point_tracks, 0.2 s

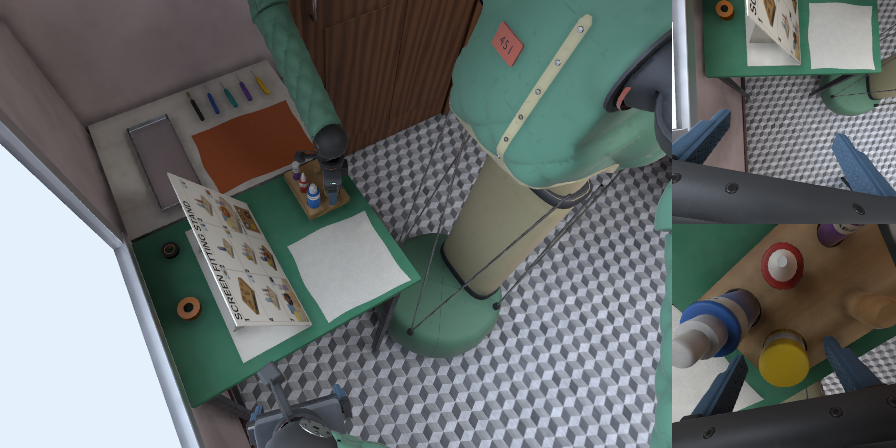R -13 -105 1231, 0 48 87, -9 -87 48, 83. L -56 275 647, -10 10 99, 97 -22 12, 110. Base. Camera 1880, 0 -48 -87
0: (330.1, 161.8, 1.126)
1: (332.0, 202.0, 1.206)
2: (329.1, 172.7, 1.256)
10: (299.9, 433.1, 0.528)
11: (339.5, 391.0, 0.655)
12: (256.3, 414.2, 0.639)
base: (0.000, 0.000, 0.000)

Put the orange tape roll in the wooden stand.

0: (330.3, 161.5, 1.125)
1: (332.2, 201.8, 1.205)
2: (329.3, 172.5, 1.255)
10: (299.9, 433.2, 0.528)
11: (339.5, 391.1, 0.655)
12: (256.3, 414.2, 0.639)
